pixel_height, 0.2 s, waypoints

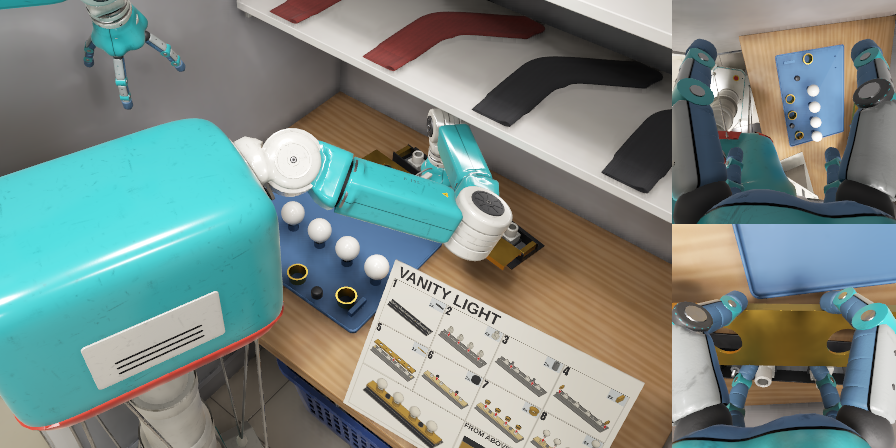R 235 1060 1043, 1 100 -1, 4 1 100, 80, tips 0 -48 123, 47 0 123, 0 46 123, -46 0 123. L -312 646 941, 0 93 37, 4 -37 93, 126, tips 0 73 123, 73 0 123, 0 -73 123, -73 0 123. Base. Camera 1157, 1 73 68, 100 -2 0

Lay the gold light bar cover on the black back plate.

R451193092500503499485t500518497i472500494m500473494r526500495 L133062510500500500500 B500500500
